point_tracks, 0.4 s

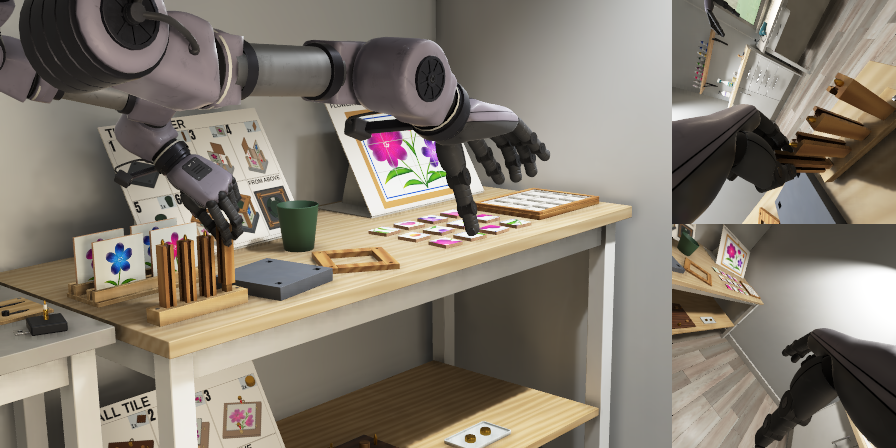R 172 -29 1171, 38 85 37, 44 -51 74, 96, tips 15 -12 123, 26 105 124, 5 106 125, -16 106 122, -40 102 103. L -187 18 1725, 35 80 49, -70 -13 70, 13, tips 14 -33 124, 22 -61 126, 5 -61 125, -12 -41 57, -27 -39 53. Base. Camera 494, -3 -98 -21
0: (452.6, 101.5, 1.127)
1: (470.6, 223.5, 1.128)
2: (505.0, 172.4, 1.214)
3: (0.015, -0.012, 0.123)
4: (0.026, 0.105, 0.124)
5: (0.005, 0.106, 0.125)
6: (-0.016, 0.106, 0.122)
7: (-0.040, 0.102, 0.103)
10: (191.9, 174.7, 1.665)
11: (215.9, 232.8, 1.736)
12: (228.4, 235.6, 1.713)
13: (0.014, -0.033, 0.124)
14: (0.022, -0.061, 0.126)
15: (0.005, -0.061, 0.125)
16: (-0.012, -0.041, 0.057)
17: (-0.027, -0.039, 0.053)
base: (0.000, 0.000, 0.000)

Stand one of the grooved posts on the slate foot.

0: (452.6, 101.4, 1.127)
1: (470.6, 223.4, 1.128)
2: (505.0, 172.4, 1.214)
10: (217.7, 158.2, 1.690)
11: (241.7, 216.6, 1.758)
12: (249.7, 218.0, 1.744)
13: (0.019, -0.064, 0.110)
14: (0.020, -0.042, 0.118)
15: (0.005, -0.047, 0.118)
16: (-0.012, -0.042, 0.056)
17: (-0.027, -0.040, 0.051)
